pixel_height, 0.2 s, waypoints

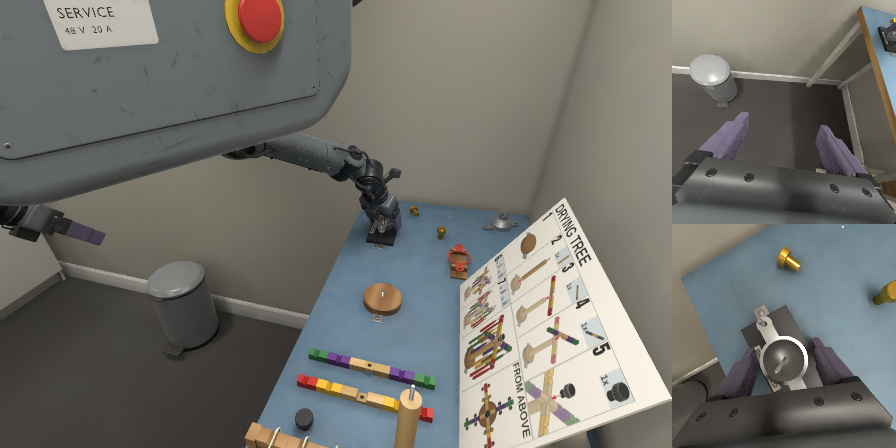R 135 552 890, 28 89 37, 81 -1 -59, 74. L -564 407 633, 37 77 52, 87 -11 -47, 94. Camera 587, -1 53 85, 100 3 0

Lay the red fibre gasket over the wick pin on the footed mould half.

R384216051
